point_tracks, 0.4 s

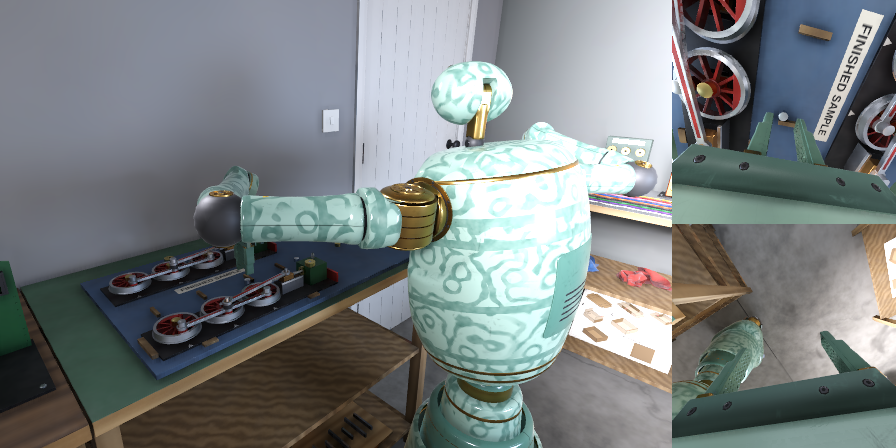R 618 -71 1347, -1 93 36, 88 -16 45, 98. L -227 107 1035, -1 94 33, -69 -25 68, 30. Base. Camera 508, 1 -94 -33
0: (532.1, 164.6, 1.304)
1: (513.1, 203.6, 1.320)
2: (537.4, 198.5, 1.373)
10: (241.0, 220.2, 0.995)
11: (238.6, 262.6, 1.052)
12: (249.4, 269.0, 1.018)
base: (0.000, 0.000, 0.000)

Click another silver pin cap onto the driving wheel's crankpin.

0: (532.2, 164.6, 1.304)
1: (513.1, 203.6, 1.320)
2: (537.5, 198.5, 1.373)
10: (241.1, 221.1, 0.995)
11: (238.6, 263.3, 1.053)
12: (249.4, 269.8, 1.018)
